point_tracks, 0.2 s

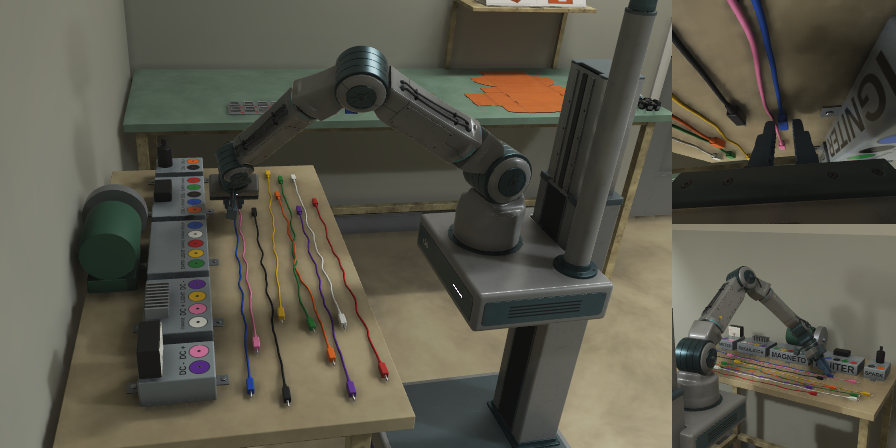R -249 -50 1653, -15 37 92, -98 3 -17, 19. Base. Camera 1580, 5 -88 -48
0: (233.1, 181.5, 1.543)
1: (240.6, 202.3, 1.656)
2: (224.3, 202.6, 1.650)
base: (0.000, 0.000, 0.000)

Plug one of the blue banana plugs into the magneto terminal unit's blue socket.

0: (233.2, 183.4, 1.550)
1: (240.6, 203.9, 1.664)
2: (224.3, 204.2, 1.657)
